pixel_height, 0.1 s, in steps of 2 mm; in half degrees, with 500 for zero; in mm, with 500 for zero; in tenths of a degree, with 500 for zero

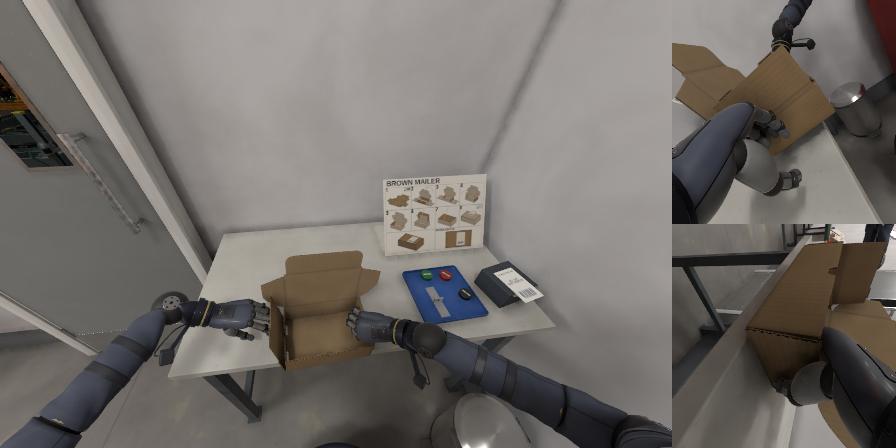R 77 650 332, -15 67 72, -99 -5 -16, 6, tips 13 40 124, 21 60 124, 4 61 124, -13 60 121, -28 61 109. L -206 614 276, 38 92 4, -92 38 -10, 49, tips 14 -17 124, 21 -76 126, 4 -87 124, -12 -77 122, -27 -79 109. Base. Camera 1455, 0 64 77, 100 0 0

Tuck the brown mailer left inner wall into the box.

R361320402500500500494t502508497i500495498m500500501r500500500l500499500 L260331427502500483498t500500500i500500500m499506501r500500500l500500500 B500500500
